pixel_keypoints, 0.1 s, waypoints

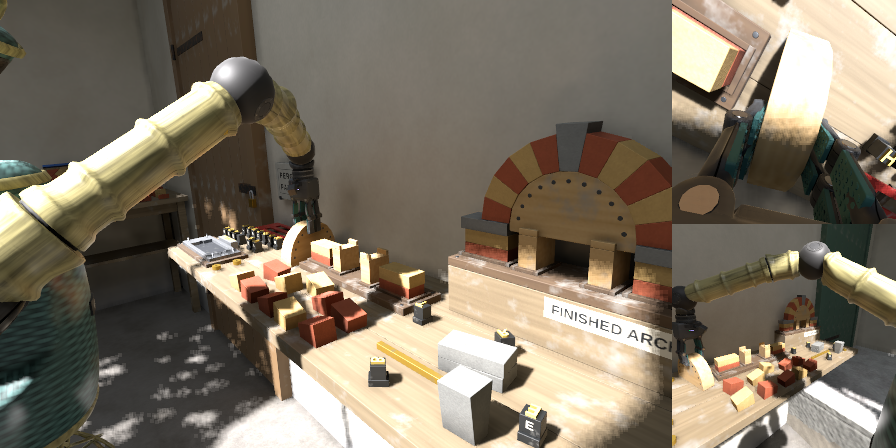R -88 5 1284, 7 97 24, -76 -10 64, 44. Camera 1246, -7 -97 -23

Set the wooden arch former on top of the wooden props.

R467440497476499500464496494
